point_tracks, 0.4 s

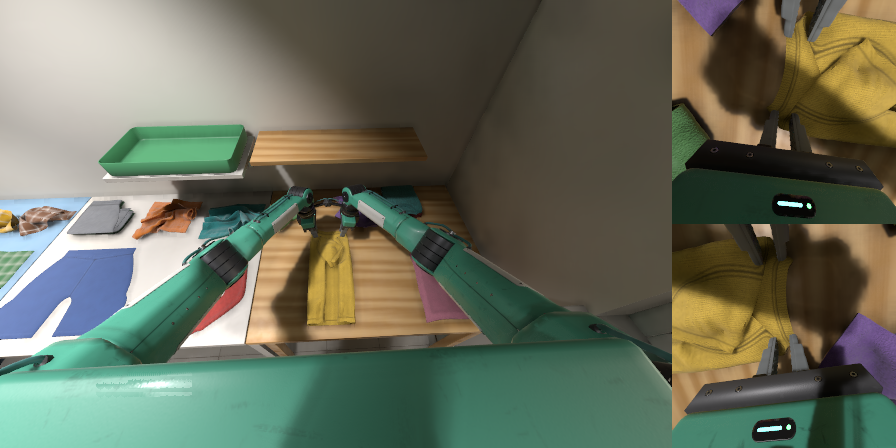R 27 33 960, -19 67 72, -6 -74 67, 17. L -89 37 957, 19 65 74, 5 75 -67, 17. Base. Head -3 52. Camera 791, 0 -62 -79
0: (347.9, 211.0, 0.874)
1: (341.8, 234.2, 0.948)
2: (341.1, 227.5, 0.973)
10: (306.3, 212.5, 0.868)
11: (314.2, 235.0, 0.945)
12: (314.3, 228.3, 0.969)
base: (0.000, 0.000, 0.000)
head: (-0.051, 0.900)

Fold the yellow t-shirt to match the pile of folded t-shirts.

0: (348.1, 212.4, 0.874)
1: (341.9, 234.7, 0.950)
2: (341.3, 229.4, 0.970)
10: (306.4, 213.9, 0.868)
11: (314.3, 235.7, 0.947)
12: (314.4, 230.4, 0.966)
